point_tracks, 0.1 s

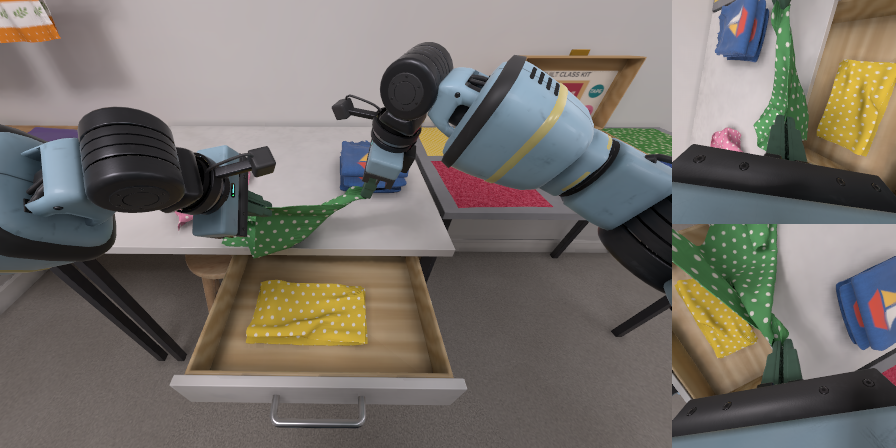R 60 -65 487, -18 52 83, 22 -80 55, 2. L -121 -25 428, 29 14 95, 3 99 -16, 2. Base. Head 0 42. Camera 1201, 0 -74 -67
0: (389.6, 138.3, 0.387)
1: (365.8, 193.0, 0.481)
2: (367.6, 184.4, 0.493)
10: (207.9, 188.6, 0.314)
11: (262.2, 214.2, 0.426)
12: (262.3, 201.4, 0.430)
base: (0.000, 0.000, 0.000)
head: (0.000, 0.733)

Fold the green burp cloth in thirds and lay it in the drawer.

0: (394.0, 120.6, 0.358)
1: (367.9, 181.1, 0.454)
2: (369.3, 172.3, 0.465)
10: (189.8, 162.0, 0.295)
11: (253.5, 197.5, 0.405)
12: (253.9, 185.4, 0.409)
